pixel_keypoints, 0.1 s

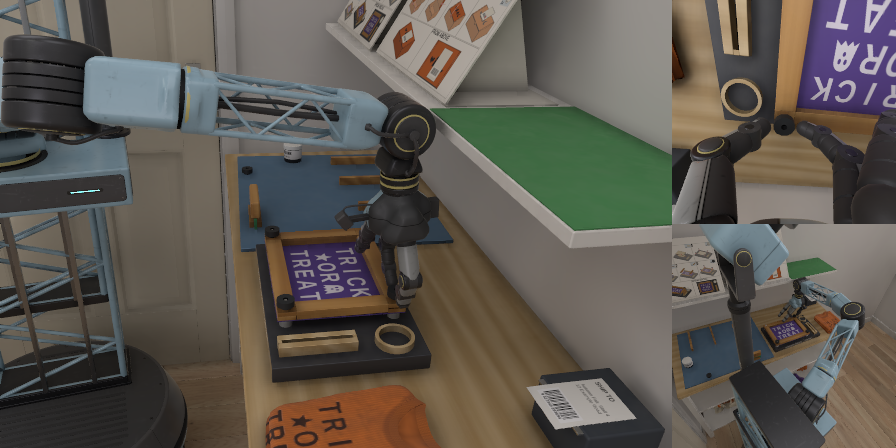R 102 102 989, 3 89 46, -23 -44 87, 35, tips 0 -30 176, 30 123 159, 0 28 178, -30 125 157. Base. Camera 621, 4 -89 -45

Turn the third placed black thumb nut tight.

R561493500571600501549577498t500500500i500503497m500500500r500500500 B500500500
